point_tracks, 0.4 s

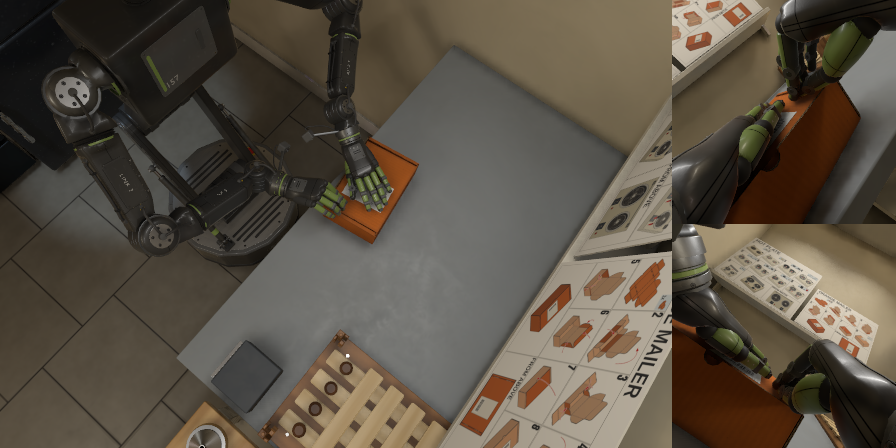R 10 -53 1181, 75 45 48, 56 -7 -82, 0, tips 13 50 122, 21 53 126, 4 54 126, -12 52 122, -28 53 109. L 65 -93 1259, 15 65 75, -38 -66 65, 29, tips 55 -104 74, 31 -142 98, 4 -154 102, -16 -144 98, -40 -123 85. Base. Camera 1982, 3 -32 -95
0: (302.2, 178.8, 1.124)
1: (336.8, 202.6, 1.189)
2: (341.2, 201.7, 1.173)
3: (0.013, 0.050, 0.122)
4: (0.021, 0.053, 0.126)
5: (0.004, 0.054, 0.126)
6: (-0.012, 0.052, 0.122)
7: (-0.028, 0.053, 0.109)
10: (353.4, 156.0, 1.169)
11: (355.2, 183.8, 1.274)
12: (362.6, 194.6, 1.243)
13: (0.055, -0.104, 0.074)
14: (0.031, -0.142, 0.098)
15: (0.004, -0.154, 0.102)
16: (-0.016, -0.144, 0.098)
17: (-0.040, -0.123, 0.085)
base: (0.000, 0.000, 0.000)

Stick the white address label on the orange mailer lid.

0: (303.0, 180.5, 1.130)
1: (336.8, 204.3, 1.197)
2: (341.3, 203.5, 1.181)
3: (0.015, 0.048, 0.122)
4: (0.020, 0.046, 0.124)
5: (0.004, 0.050, 0.124)
6: (-0.012, 0.051, 0.121)
10: (355.7, 157.6, 1.168)
11: (356.6, 184.3, 1.273)
12: (362.2, 192.4, 1.254)
13: (0.056, -0.104, 0.074)
14: (0.021, -0.135, 0.105)
15: (0.002, -0.149, 0.106)
16: (-0.022, -0.136, 0.106)
